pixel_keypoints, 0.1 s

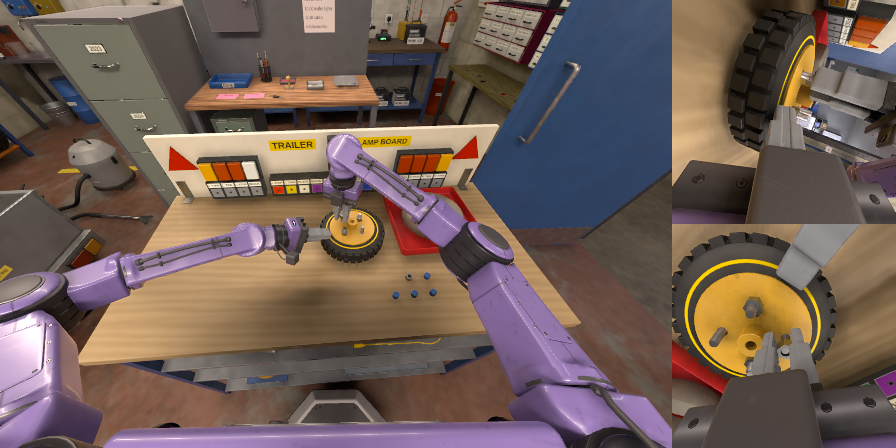R 18 -25 669, 0 67 75, -92 -29 26, 16. L -31 28 650, 85 -4 53, 33 -74 -59, 0. Base. Head -1 48. Camera 568, 0 -67 -74

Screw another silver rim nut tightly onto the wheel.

R506443516507491517501489510 L449519506491509503488520510 B500500500
